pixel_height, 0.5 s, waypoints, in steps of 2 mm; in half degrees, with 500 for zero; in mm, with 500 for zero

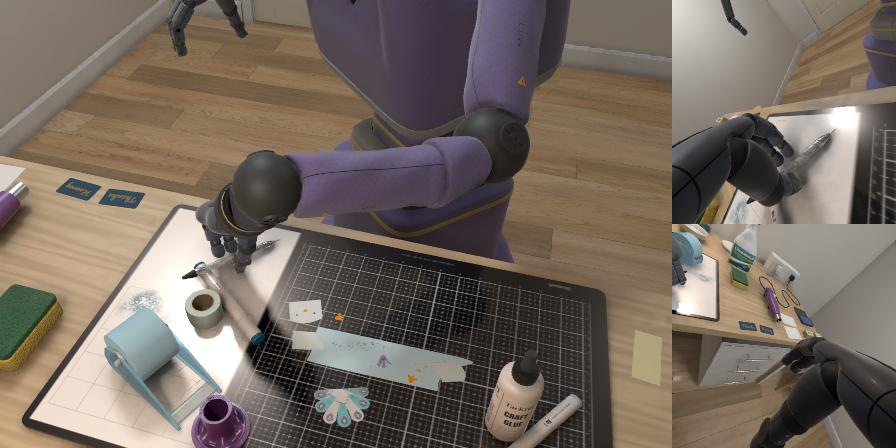R -199 437 881, 0 100 0, -88 0 -47, 83, tips 17 -11 104, 26 92 107, 7 92 107. L -136 565 532, -11 99 -8, 61 0 -79, 22, tips 17 -22 106, 26 -59 106, 7 -59 106. Camera 1338, 0 69 72, 100 0 0

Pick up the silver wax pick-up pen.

R209037450 L230253386500500500503t500501500i500498500m500498500
